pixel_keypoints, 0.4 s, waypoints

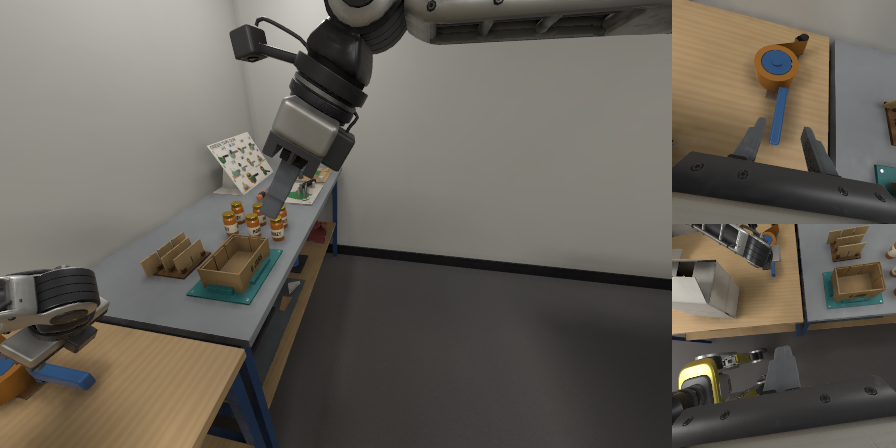R -74 -22 285, -49 74 46, 4 -50 86, 0. L -501 221 436, -63 59 50, 21 -49 85, 50. Base. Camera 542, 0 -86 -50

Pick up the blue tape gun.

R483325500 L230680619243689593203741605 B500500500
